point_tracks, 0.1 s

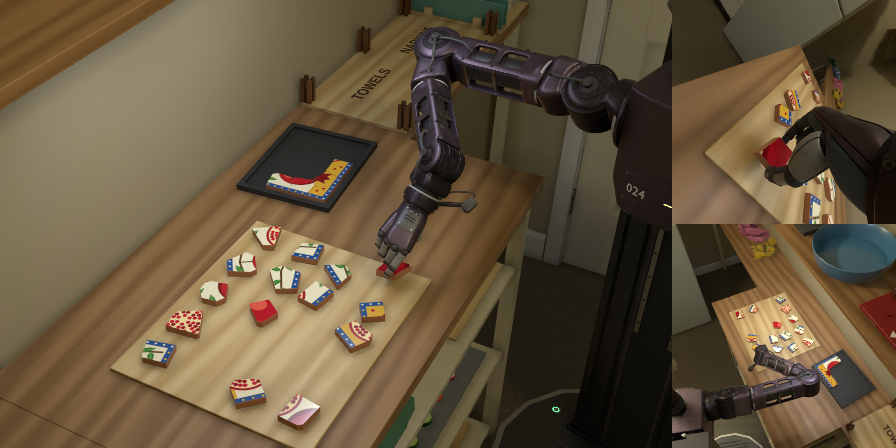R 102 74 1706, -27 68 68, -44 54 -71, 23, tips 13 14 104, 12 62 105, 6 37 55, -8 34 50, -17 33 45. Base. Camera 1138, 1 -80 -60
0: (414.9, 218.2, 1.624)
1: (397.6, 257.9, 1.721)
2: (388.0, 271.8, 1.691)
3: (0.013, 0.014, 0.104)
4: (0.012, 0.062, 0.105)
5: (0.006, 0.037, 0.055)
6: (-0.008, 0.034, 0.050)
7: (-0.017, 0.033, 0.045)
base: (0.000, 0.000, 0.000)

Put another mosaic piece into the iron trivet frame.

0: (403.8, 202.5, 1.651)
1: (385.5, 245.0, 1.743)
2: (379.5, 253.8, 1.723)
3: (0.013, 0.027, 0.102)
4: (0.014, 0.051, 0.103)
5: (0.006, 0.037, 0.054)
6: (-0.008, 0.034, 0.049)
7: (-0.017, 0.033, 0.044)
